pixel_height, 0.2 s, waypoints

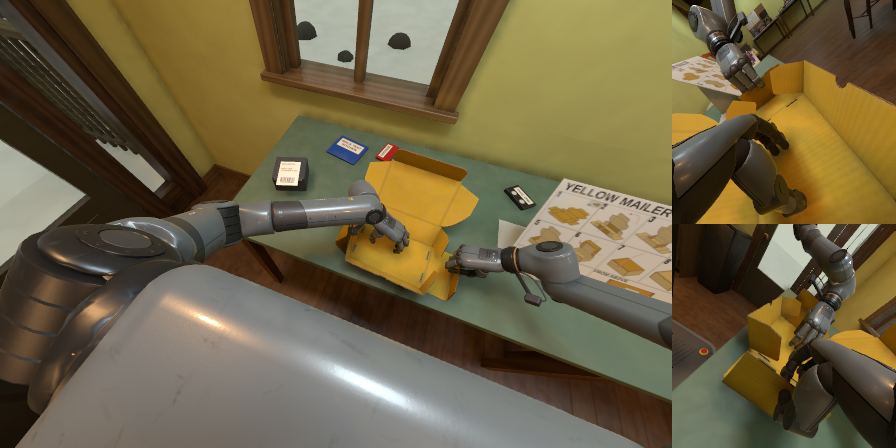R 356 643 213, -8 100 4, -90 -9 43, 0, tips 18 33 106, 24 50 107, 6 44 69, -13 40 62. L 167 677 314, 1 100 1, -93 1 36, 63, tips 18 -4 123, 27 -82 124, 6 -84 124, -16 -87 121. Base. Head 21 60. Camera 695, 0 87 50, 100 0 0

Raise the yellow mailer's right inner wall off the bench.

R454270047499499501500t504522488i499481485m500500497r500500497 L383246000499500499499t498495501i500497500m500498501r500500500 B500500500
